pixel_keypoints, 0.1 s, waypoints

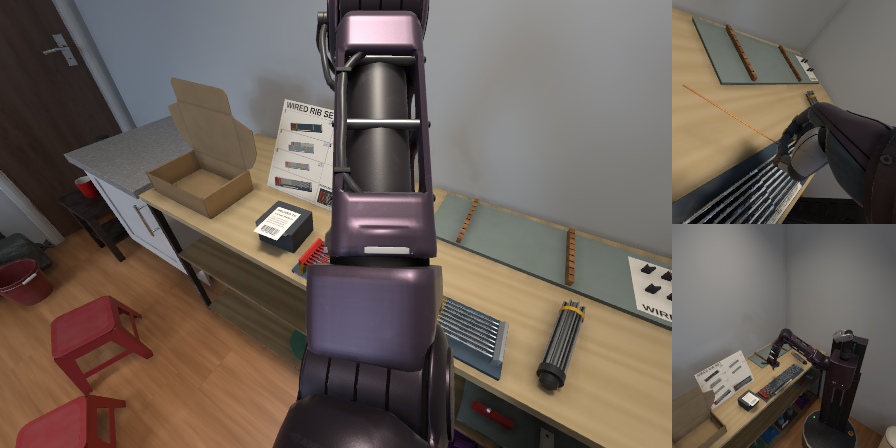R 136 36 629, 0 74 67, 100 4 -4, 0, tips 15 35 90, 17 43 92, 5 37 55, -8 35 49, -18 35 44. Base. Head -72 42. Camera 1330, 0 -74 -67

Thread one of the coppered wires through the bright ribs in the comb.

R568458499554521500563522500t501504498i500497498m500500501r500499500l500499501 B535527589 E501500
